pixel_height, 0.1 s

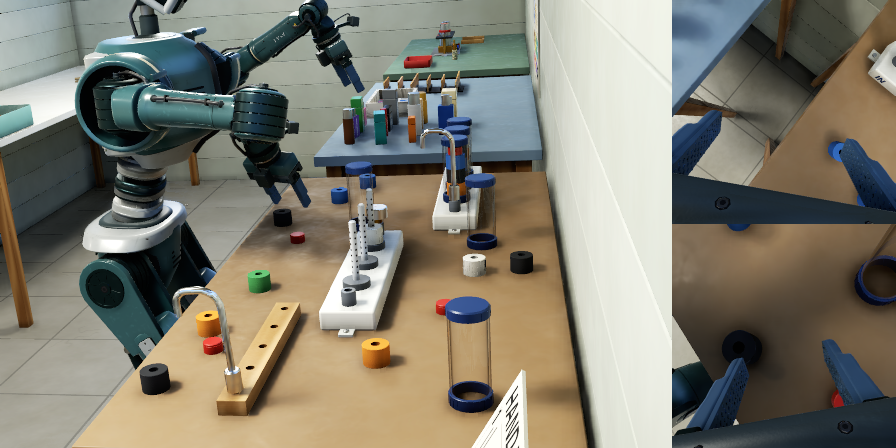R -137 517 1835, 29 87 40, 82 -1 -58, 69. L 15 354 2290, 40 91 11, 26 0 -96, 110. Base. Camera 588, -2 30 95, 100 8 0

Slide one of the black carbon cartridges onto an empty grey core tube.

R281197065500485500500 L351083234500500500500
